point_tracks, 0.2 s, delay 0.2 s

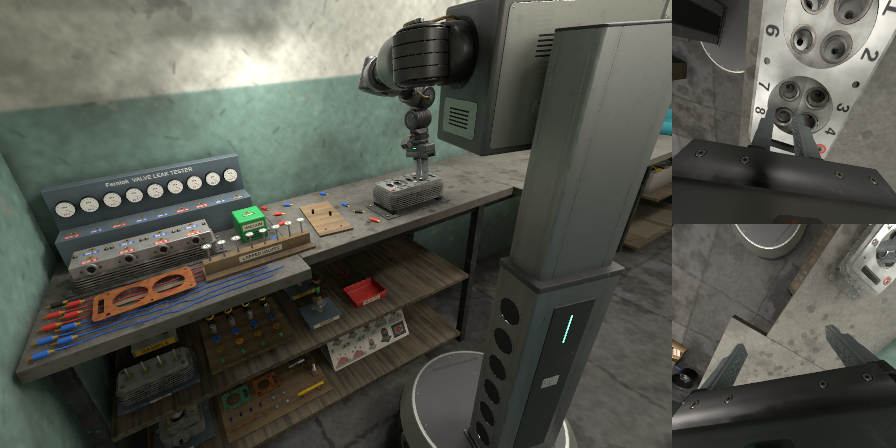R 588 -377 1184, 6 89 45, -97 -6 25, 110. L 326 -183 1275, 15 94 30, -46 -21 86, 25. Base. Camera 1341, -6 -89 -45
0: (507.7, 79.2, 1.130)
1: (522.3, 115.7, 1.168)
2: (482.1, 116.5, 1.201)
10: (418.7, 142.8, 1.239)
11: (416.9, 174.4, 1.295)
12: (425.1, 175.4, 1.256)
base: (0.000, 0.000, 0.000)

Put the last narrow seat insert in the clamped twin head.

0: (507.6, 79.2, 1.130)
1: (522.2, 115.7, 1.168)
2: (482.0, 116.5, 1.201)
10: (418.8, 142.9, 1.237)
11: (415.8, 174.4, 1.300)
12: (426.6, 175.7, 1.248)
